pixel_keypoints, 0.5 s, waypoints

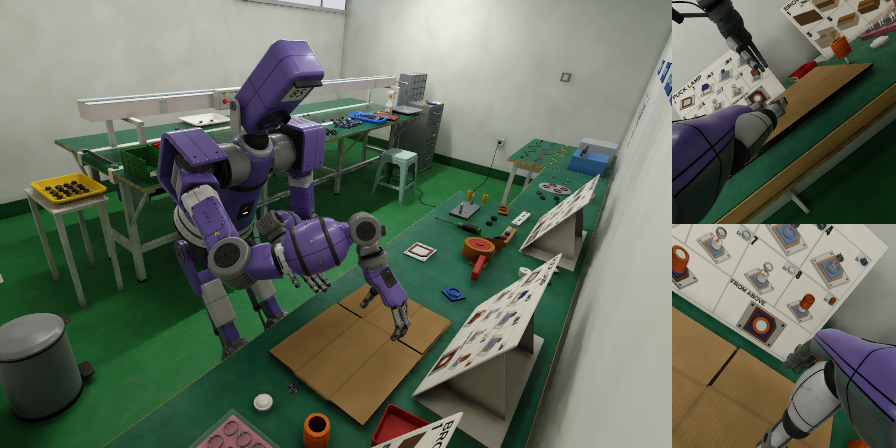R 106 215 882, -21 82 54, 74 49 -46, 89, tips 15 -4 125, 21 99 126, 4 101 125, -12 100 122. L -108 197 1130, 17 96 23, -69 -5 72, 30, tips 55 -103 75, 27 -143 97, 5 -153 102, -18 -145 97. Base. Camera 1522, 8 -88 -46

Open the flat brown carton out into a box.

R581625538546655536585700534t500498499i500500499m500497500r500500500 L442549538447601534454604542t501500500i500500500m500500500r500500500 B500500500
